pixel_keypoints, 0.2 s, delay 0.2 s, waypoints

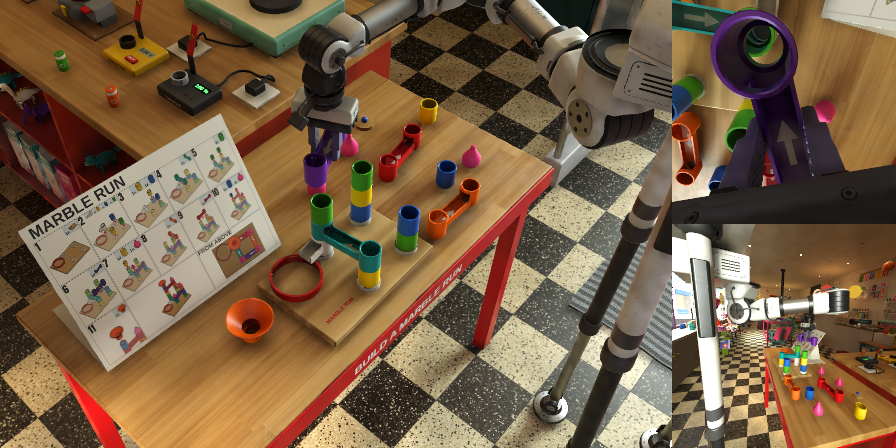R -20 -136 1349, 0 67 74, -95 -23 21, 30. Base. Camera 1145, 0 -67 -74

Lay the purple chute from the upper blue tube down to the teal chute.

R488313499494391502484388497 B435515500
